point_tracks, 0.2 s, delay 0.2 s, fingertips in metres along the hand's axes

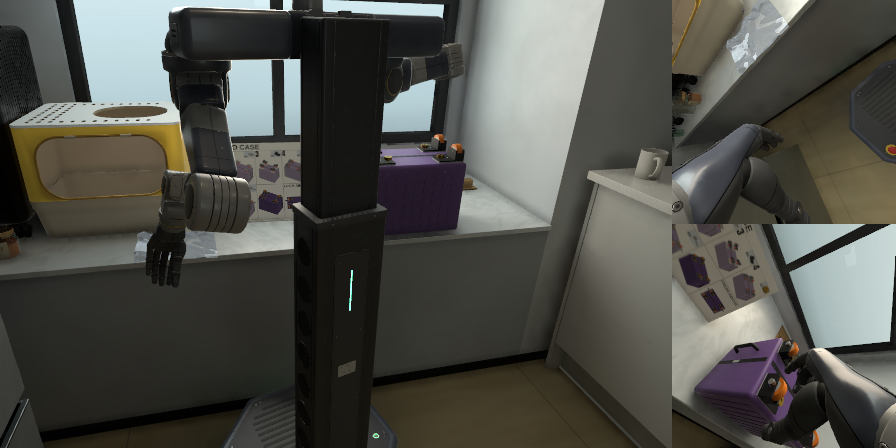R 71 -273 1477, 46 75 47, -24 -40 88, 54, tips 15 0 125, 15 94 126, 6 44 75, -10 40 66, -21 39 59. L -387 134 1079, -3 99 -11, 49 -8 -87, 96, tips 15 12 123, 21 -106 124, 4 -106 125, -13 -107 122, -28 -104 102. Base. Camera 1392, 3 -91 -41
0: (339.8, 105.2, 1.420)
1: (360.3, 140.7, 1.444)
2: (353.9, 135.1, 1.509)
3 thumb: (0.015, 0.000, 0.125)
4 index: (0.015, 0.094, 0.126)
5 middle: (0.006, 0.044, 0.075)
6 ring: (-0.010, 0.040, 0.066)
7 little: (-0.021, 0.039, 0.059)
10: (173.6, 229.4, 1.092)
11: (174.5, 281.1, 1.028)
12: (165.6, 279.6, 1.129)
13 thumb: (0.015, 0.012, 0.123)
14 index: (0.021, -0.106, 0.124)
15 middle: (0.004, -0.106, 0.125)
16 ring: (-0.013, -0.107, 0.122)
17 little: (-0.028, -0.104, 0.102)
base: (0.000, 0.000, 0.000)

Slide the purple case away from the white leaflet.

done
